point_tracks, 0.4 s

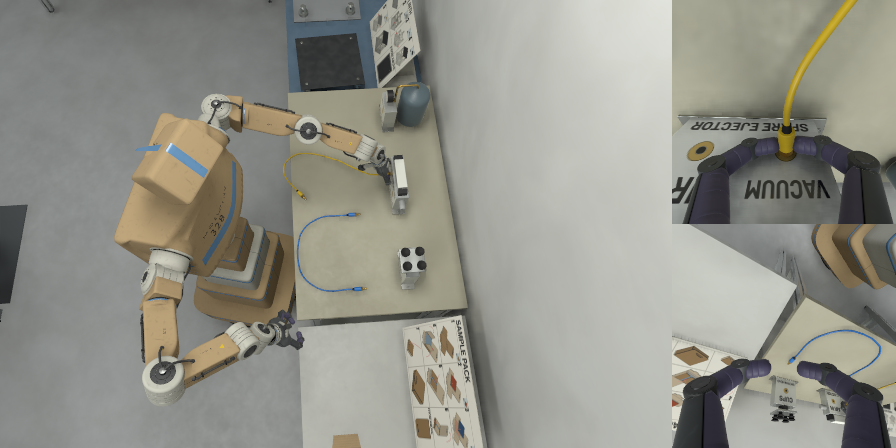R -126 335 1417, 38 9 92, -49 -82 29, 26, tips 0 -21 130, 0 21 131. L 208 -197 1763, 33 26 91, -15 -93 33, 11, tips 0 16 129, 0 -12 130. Base. Camera 1642, 1 -34 -94
0: (277.3, 331.5, 1.306)
1: (299.4, 332.9, 1.410)
2: (292.8, 320.3, 1.423)
3: (0.000, -0.021, 0.130)
4: (0.000, 0.021, 0.131)
10: (379.8, 162.3, 1.654)
11: (386.0, 170.5, 1.768)
12: (387.5, 177.4, 1.758)
13: (0.000, 0.016, 0.129)
14: (0.000, -0.012, 0.130)
base: (0.000, 0.000, 0.000)

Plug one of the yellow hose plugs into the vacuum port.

0: (277.9, 331.3, 1.307)
1: (299.8, 332.7, 1.411)
2: (293.2, 320.2, 1.424)
3: (0.000, -0.022, 0.130)
10: (377.3, 159.6, 1.633)
11: (383.3, 166.1, 1.750)
12: (385.7, 176.9, 1.734)
13: (0.000, 0.023, 0.129)
14: (0.000, -0.022, 0.130)
